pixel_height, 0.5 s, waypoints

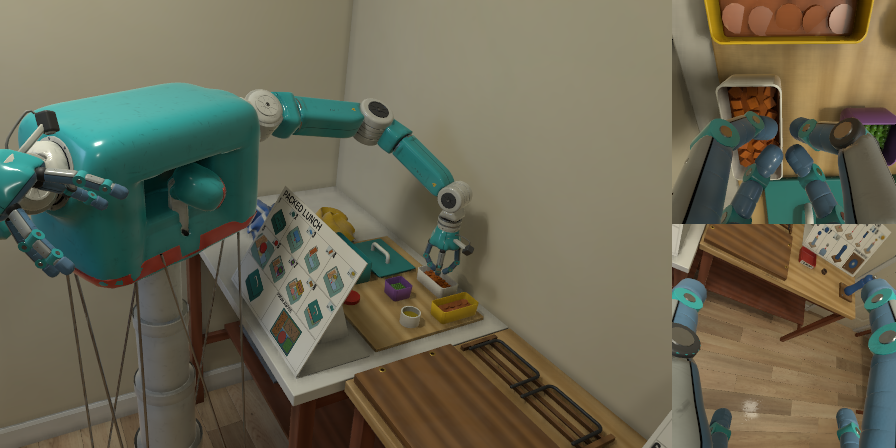R -276 349 608, 77 63 10, 10 5 -99, 126, tips 0 -73 123, 72 0 123, 0 72 123, -72 0 123. L 345 778 1301, -2 100 1, -29 1 -96, 12, tips 0 15 123, 16 0 123, 0 -10 119, -11 0 120. Base. Camera 879, 4 46 89, 100 -9 0

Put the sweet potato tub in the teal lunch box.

R082231530r500500500 L432271076500499499504t500500500i500500500m500496504r497500503
